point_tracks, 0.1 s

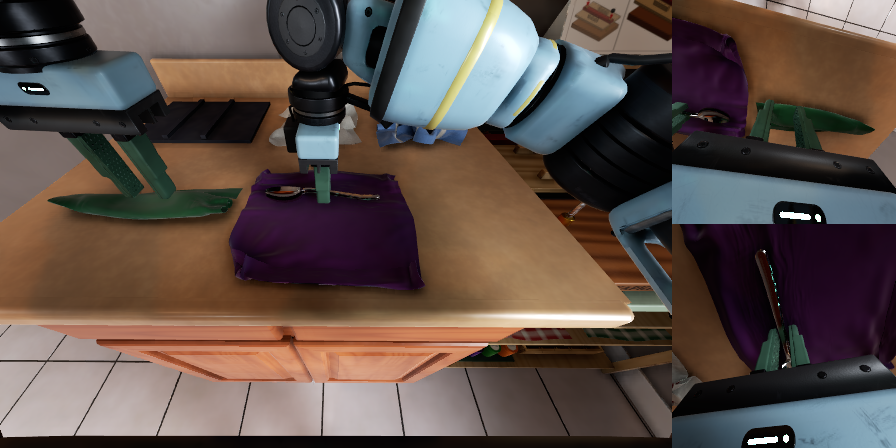R -20 -54 368, 0 66 75, -2 75 -66, 15. L -216 -44 255, -3 66 75, -100 -5 1, 29. Base. Head 0 49. Camera 1158, 0 -66 -75
0: (318.9, 115.0, 0.278)
1: (323.5, 183.2, 0.380)
2: (322.2, 197.0, 0.356)
10: (45.3, 55.7, 0.165)
11: (124.0, 183.2, 0.255)
12: (166.4, 185.1, 0.255)
base: (0.000, 0.000, 0.000)
head: (0.001, 0.848)

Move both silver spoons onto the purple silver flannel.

0: (318.9, 115.1, 0.278)
1: (323.7, 180.9, 0.384)
2: (322.0, 199.7, 0.352)
head: (0.003, 0.848)
